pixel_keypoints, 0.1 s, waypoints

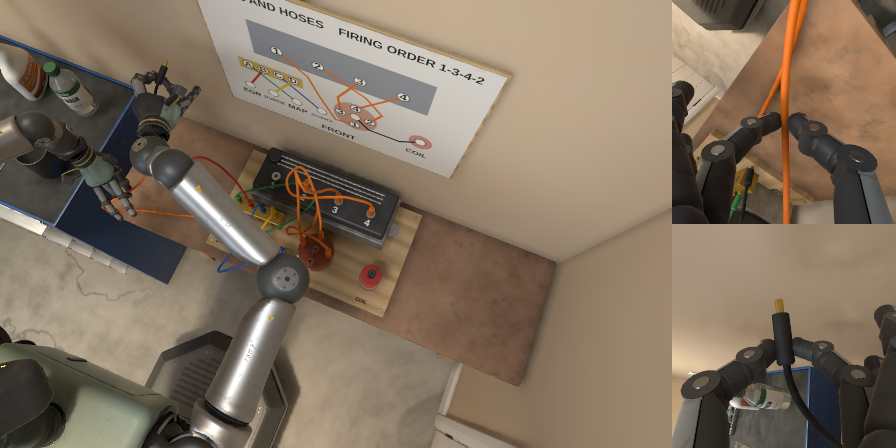R -387 -315 1050, -15 -80 58, 70 33 63, 7, tips 0 -13 143, 23 78 145, 0 12 145, -23 78 145. L -569 -91 1304, 31 47 83, -21 -82 54, 3, tips 0 12 146, 23 -78 145, 0 -9 148, -23 -87 141. Base. Camera 1309, 0 -29 -96

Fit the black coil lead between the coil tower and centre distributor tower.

R320336495319278497327285493t500535477i500500500m500447447r500500500 L259411500291446498291452501t500484493i500500500m500522489r500500500 B500500500
